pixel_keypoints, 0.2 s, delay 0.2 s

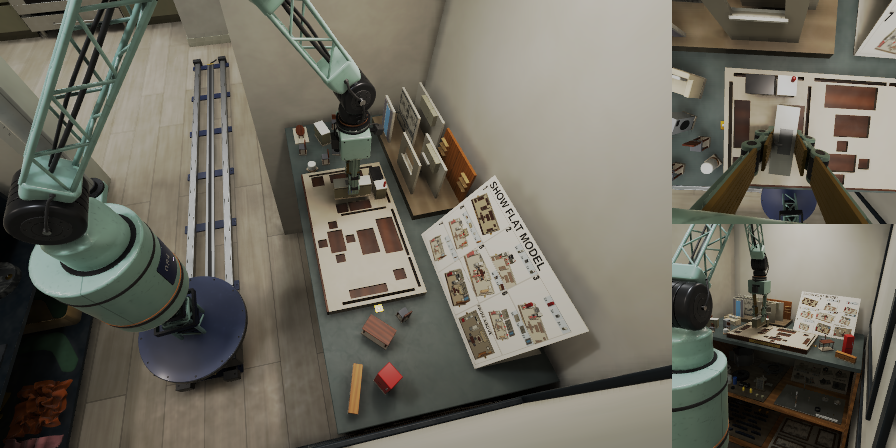R 52 -133 1073, 3 55 83, 12 83 -55, 36. Base. Camera 949, -1 -54 -84

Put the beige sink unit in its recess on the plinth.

R510374554510406547512420553 B500500500
